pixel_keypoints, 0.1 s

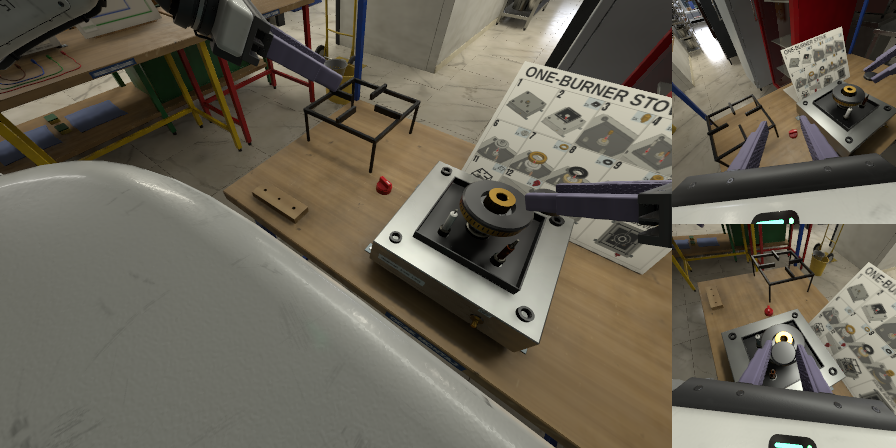R 299 -37 352, -24 -13 96, 94 -26 20, 45. L -20 -245 408, 76 7 65, 40 74 -54, 59. Base. Camera 1301, 0 -59 -81

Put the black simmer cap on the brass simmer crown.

R797432609674440583704430570 L414208500496287500478257500 B500500500
